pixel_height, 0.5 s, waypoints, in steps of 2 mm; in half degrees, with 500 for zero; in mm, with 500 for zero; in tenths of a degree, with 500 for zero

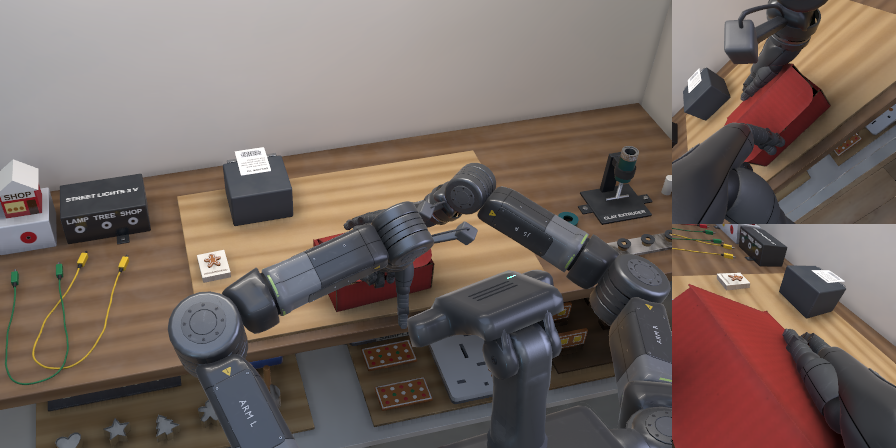R 97 1122 1132, -21 95 -23, -75 -1 66, 29, tips 55 104 74, 27 143 96, 4 154 102, -18 145 97, -40 123 85. L 94 1048 966, 3 98 -17, 19 -18 -97, 96, tips 15 12 123, 24 -106 124, 6 -105 125, -10 -40 66, -21 -39 60. Base. Camera 1986, 0 67 74, 100 0 0

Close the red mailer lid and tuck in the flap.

R388258432500500500501t501500500i500500500m500499500r500500500l500500500 L392300464506500500500t500500500m500495500r500500500l500500500 B500500500
